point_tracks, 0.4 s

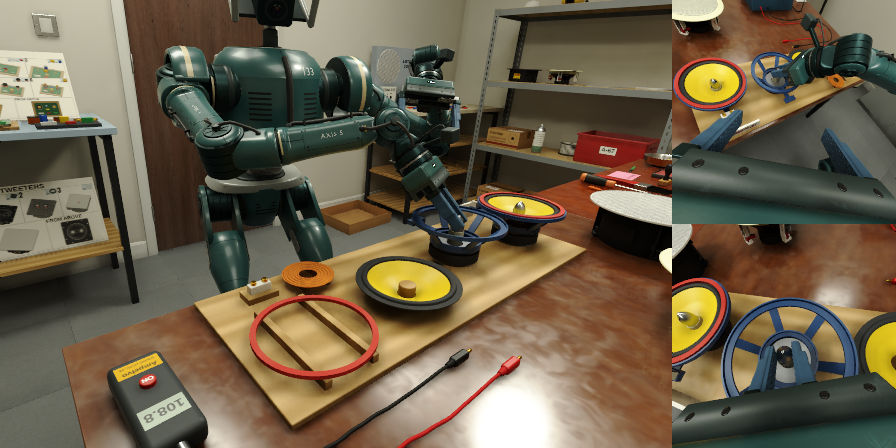R 220 -6 712, 59 81 0, -44 32 -84, 22. L 207 -220 877, -9 89 -45, -99 -11 -2, 110. Base. Camera 332, 4 -93 -37
0: (417.7, 166.1, 0.713)
1: (458.8, 216.3, 0.730)
2: (454.6, 223.4, 0.695)
10: (427.0, 84.9, 0.931)
11: (399.0, 121.0, 0.875)
12: (456.7, 127.8, 0.879)
base: (0.000, 0.000, 0.000)

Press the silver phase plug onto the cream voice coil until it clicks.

0: (418.6, 163.6, 0.711)
1: (458.2, 215.4, 0.725)
2: (455.0, 220.8, 0.698)
10: (427.4, 85.0, 0.930)
11: (399.4, 121.2, 0.875)
12: (457.1, 128.0, 0.878)
